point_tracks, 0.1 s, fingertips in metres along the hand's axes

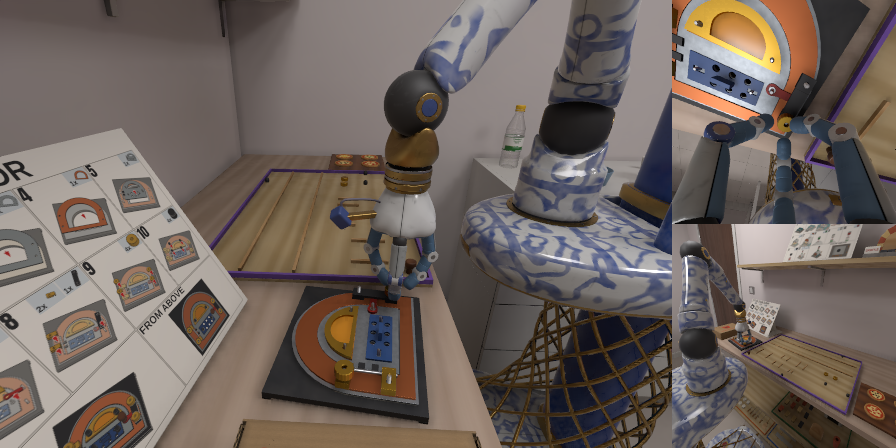R 89 86 516, -2 91 42, 24 -41 88, 23, tips 0 -22 146, 14 8 144, -18 10 146. Base. Camera 348, 1 -91 -42
0: (403.2, 206.4, 0.465)
1: (393.7, 289.8, 0.497)
2: (396.2, 273.5, 0.535)
3 thumb: (0.000, -0.022, 0.146)
4 index: (0.014, 0.008, 0.144)
5 middle: (-0.018, 0.010, 0.146)
base: (0.000, 0.000, 0.000)

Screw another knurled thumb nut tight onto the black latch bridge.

0: (402.4, 207.2, 0.467)
1: (392.7, 292.3, 0.494)
2: (395.8, 272.3, 0.541)
4 index: (0.027, 0.015, 0.149)
5 middle: (-0.019, 0.011, 0.146)
